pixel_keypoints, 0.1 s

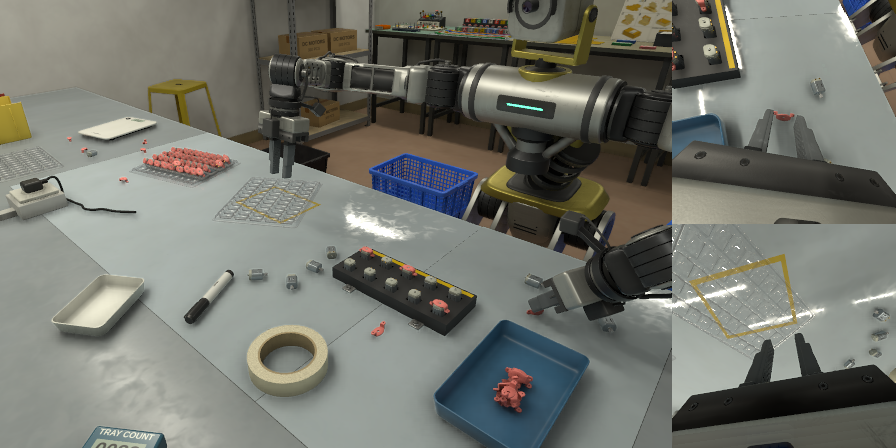R -121 -118 1003, -10 93 36, 73 32 -60, 31. L 327 119 707, -21 39 90, 93 -19 31, 30. Base. Camera 486, -2 -88 -48

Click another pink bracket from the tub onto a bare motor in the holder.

L765579507720607504695619504 B500500500
